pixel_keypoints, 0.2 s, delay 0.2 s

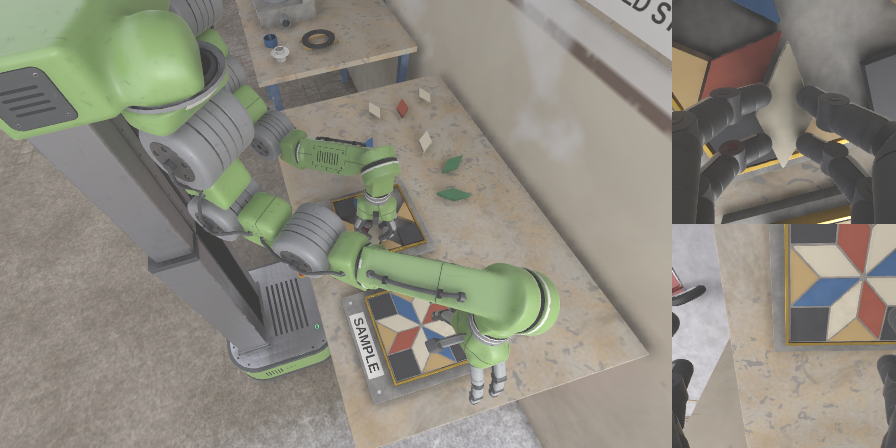R 228 228 643, 6 55 83, -29 -79 54, 126, tips 18 -74 147, 18 74 147, -18 74 147, -18 -74 147. L 104 18 948, 6 55 83, 99 6 -12, 15, tips 18 15 146, 18 -16 146, -18 -16 146, -18 17 147. Base. Camera 867, -6 -55 -83

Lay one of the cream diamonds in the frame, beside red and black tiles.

R644659500i500500500m500500500 L539470507543511507535510506t500494498i500510496m500510496r500488496 B500500500
